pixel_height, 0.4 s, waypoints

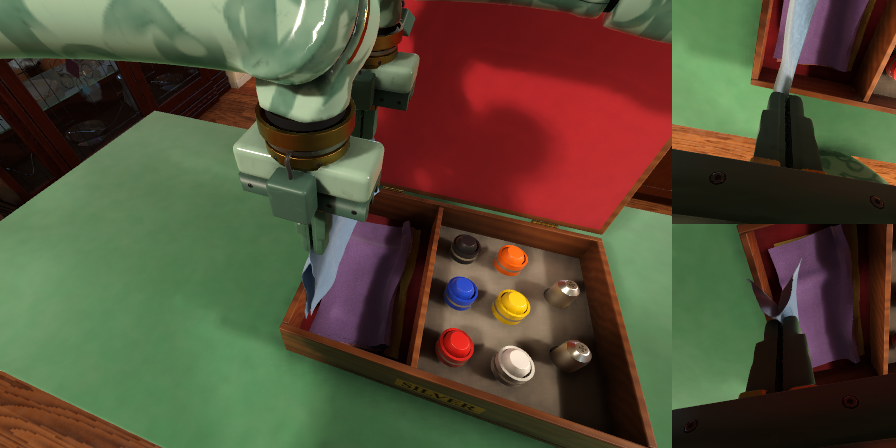R 38 265 384, 1 100 1, 94 0 -33, 2. L -22 263 209, 0 100 1, 94 1 -33, 2. Base. Head -6 49. Camera 489, 0 75 66, 100 0 0

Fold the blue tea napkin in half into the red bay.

R362143224500500500498 L314238226500500500498 B500500500
